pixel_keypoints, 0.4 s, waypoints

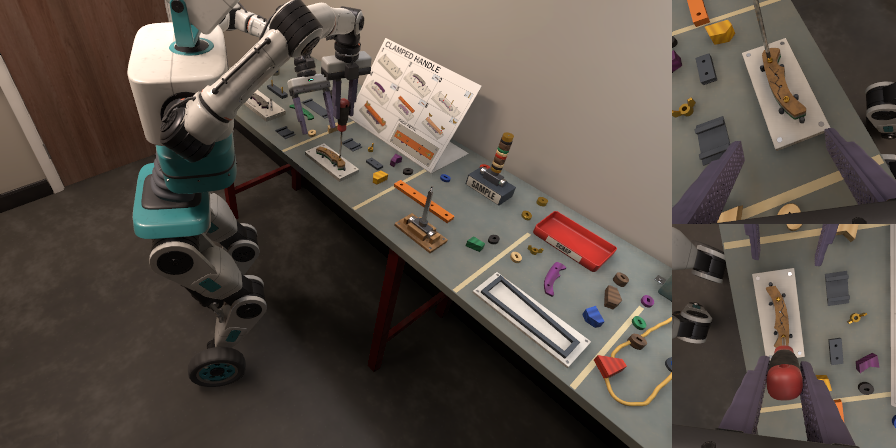R 22 -326 1317, -4 72 70, 92 -25 31, 33. L -58 -320 1502, 22 95 21, -89 28 -35, 90. Base. Camera 889, 5 -72 -70

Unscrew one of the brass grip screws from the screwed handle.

R509278505503337508510335500 L474301500 B500500500
